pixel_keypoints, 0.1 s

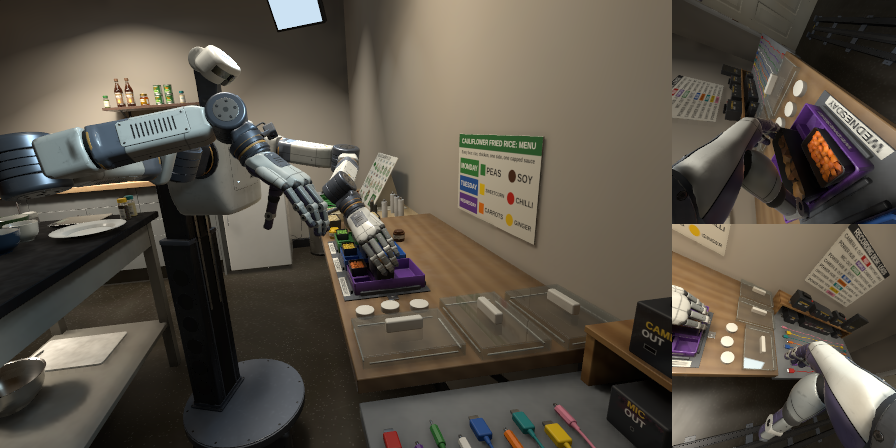R -75 2 644, 7 96 27, 92 4 -40, 96, tips 15 -12 123, 21 106 124, 4 106 125, -13 107 122, -28 104 102. L 113 94 893, 54 80 26, -10 -25 96, 96, tips 15 14 122, 21 -111 122, 4 -109 124, -13 -103 122, -28 -102 104. Base. Camera 400, -7 -96 -27

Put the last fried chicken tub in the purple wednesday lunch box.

R451402500 L518503503538548499548571508t498491502i500512504m500507501r500500500l500500500
